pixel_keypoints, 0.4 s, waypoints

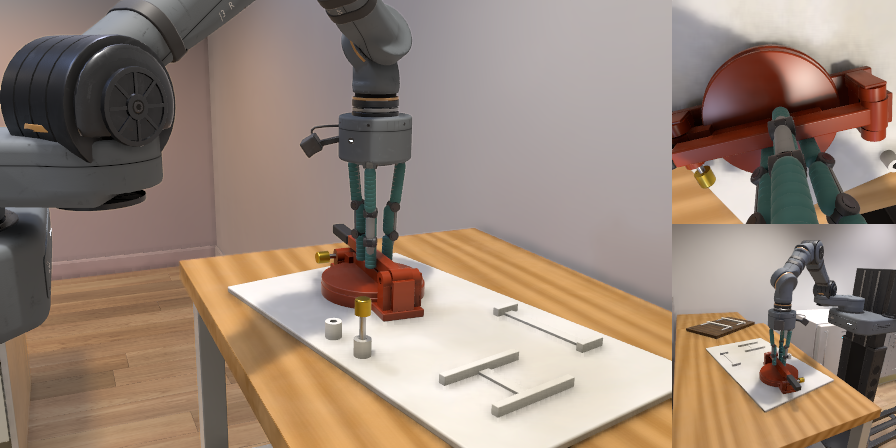R 53 43 967, 0 97 26, 74 18 -65, 27. Base. Camera 353, 0 -97 -25

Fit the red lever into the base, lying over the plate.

R536422500519538507554552494 B500500500
